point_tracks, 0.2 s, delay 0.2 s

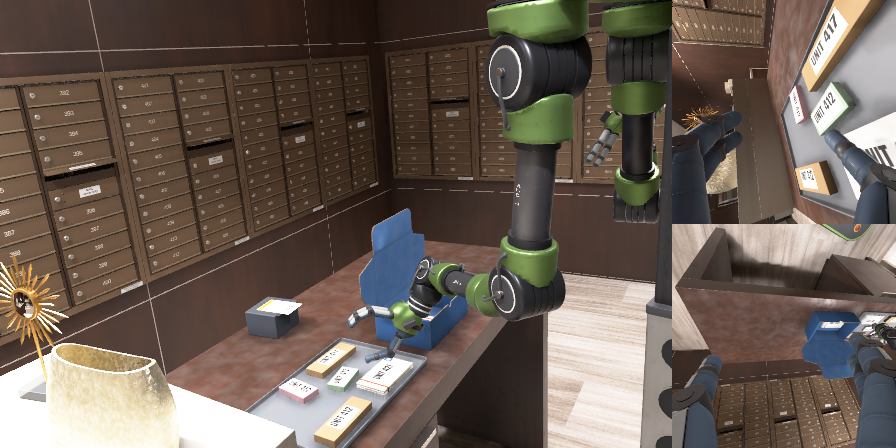R 746 -192 1600, -47 82 32, -33 18 -93, 126, tips 0 -75 146, 12 74 147, -12 74 147. L 63 278 1314, -91 42 -2, 41 89 20, 85, tips 0 52 145, 12 -51 147, -12 -51 146. Base. Camera 723, -10 -96 -26
0: (616.6, 121.2, 1.561)
1: (588.0, 155.8, 1.667)
2: (593.0, 159.1, 1.532)
3: (0.000, -0.075, 0.146)
4: (0.012, 0.074, 0.147)
5: (-0.012, 0.074, 0.147)
10: (406.4, 317.6, 1.316)
11: (369.9, 357.3, 1.325)
12: (352.4, 320.2, 1.304)
13: (0.000, 0.052, 0.145)
14: (0.012, -0.051, 0.147)
15: (-0.012, -0.051, 0.146)
base: (0.000, 0.000, 0.000)

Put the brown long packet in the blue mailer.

10: (385.8, 315.1, 1.302)
11: (359.6, 363.3, 1.305)
12: (346.6, 343.8, 1.228)
13: (0.000, 0.051, 0.145)
